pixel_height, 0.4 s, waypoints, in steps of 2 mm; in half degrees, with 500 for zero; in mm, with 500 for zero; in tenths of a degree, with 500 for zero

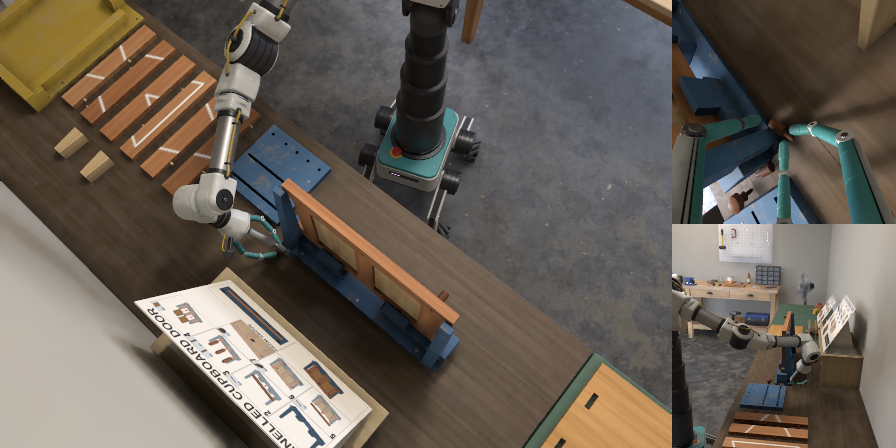R -264 1432 496, 51 86 -11, -75 50 43, 37, tips 0 -45 200, 13 8 199, -13 8 199. Base. Camera 2255, -7 93 36, 100 8 0

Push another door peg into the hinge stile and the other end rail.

R277249408500500500502t500500500i502502501m500500500 B500499500
